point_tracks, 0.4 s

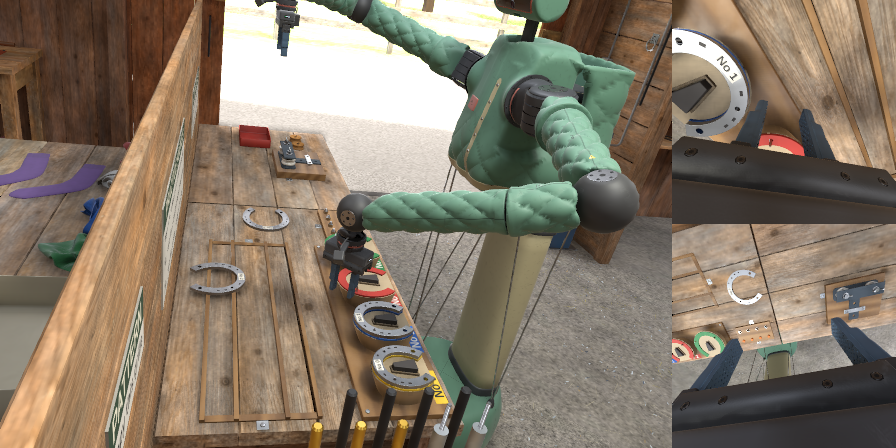R -176 -569 1737, -15 88 45, -19 -47 86, 110. L 15 158 1302, -15 88 45, -83 -36 43, 40. Base. Camera 1664, 15 -88 -44
0: (284.9, 8.9, 1.684)
1: (283.2, 51.9, 1.681)
2: (279.0, 44.5, 1.793)
10: (348.9, 245.1, 1.248)
11: (330.9, 282.6, 1.315)
12: (351.6, 292.7, 1.289)
base: (0.000, 0.000, 0.000)

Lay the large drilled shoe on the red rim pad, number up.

0: (284.2, 9.3, 1.684)
1: (282.5, 52.3, 1.681)
2: (278.3, 44.9, 1.794)
10: (301.4, 237.8, 1.289)
11: (285.4, 275.0, 1.353)
12: (306.0, 283.6, 1.332)
base: (0.000, 0.000, 0.001)
